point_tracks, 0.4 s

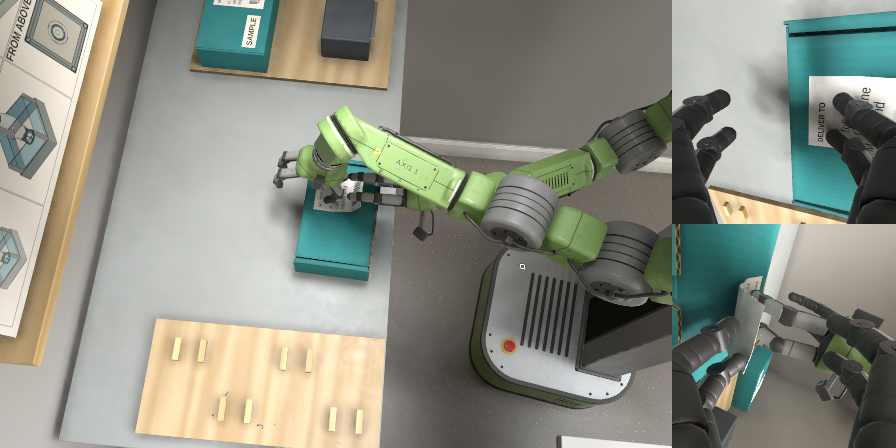R 50 -68 1243, -95 -8 30, -30 -2 -95, 72, tips 19 -44 147, 18 44 147, -18 44 147, -18 -44 147. L -57 -81 1290, -28 26 92, 93 30 20, 86, tips 18 49 147, 18 -53 147, -18 -53 147, -18 48 147. Base. Camera 1287, 0 -34 -94
0: (422.6, 191.9, 1.207)
1: (367.1, 189.4, 1.287)
2: (354.5, 185.8, 1.199)
3: (0.019, -0.044, 0.147)
4: (0.018, 0.044, 0.147)
5: (-0.018, 0.044, 0.147)
6: (-0.018, -0.044, 0.147)
10: (322.3, 161.4, 1.179)
11: (331.1, 190.5, 1.300)
12: (281.3, 174.2, 1.279)
13: (0.018, 0.049, 0.147)
14: (0.018, -0.053, 0.147)
15: (-0.018, -0.053, 0.147)
16: (-0.018, 0.048, 0.147)
base: (0.000, 0.000, 0.000)

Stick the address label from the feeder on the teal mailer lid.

0: (422.3, 191.9, 1.207)
1: (366.8, 189.3, 1.287)
2: (354.2, 185.8, 1.199)
3: (0.018, -0.043, 0.147)
4: (0.018, 0.043, 0.147)
5: (-0.018, 0.043, 0.147)
10: (321.8, 163.9, 1.189)
11: (333.0, 193.5, 1.311)
12: (278.5, 175.7, 1.287)
13: (0.019, 0.060, 0.146)
16: (-0.018, 0.063, 0.145)
